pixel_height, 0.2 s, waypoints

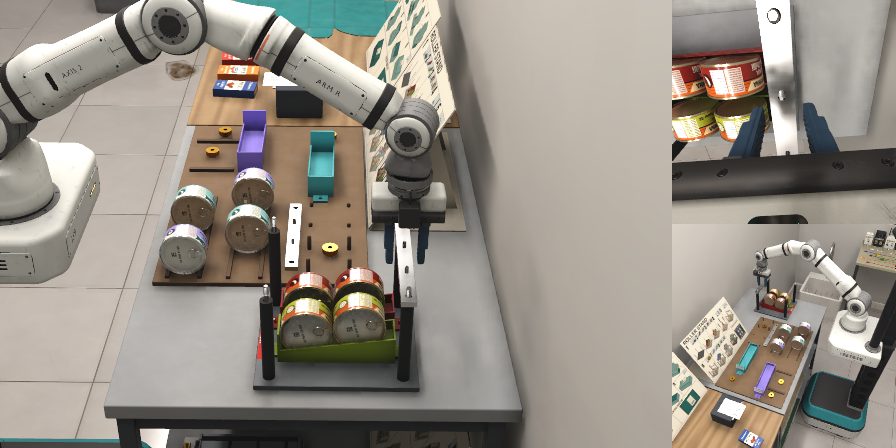R 116 869 1273, 0 100 0, 100 0 0, 38. Base. Camera 1044, 0 54 84, 100 -1 0

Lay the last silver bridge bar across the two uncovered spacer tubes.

R401238198500500500500 B500500500
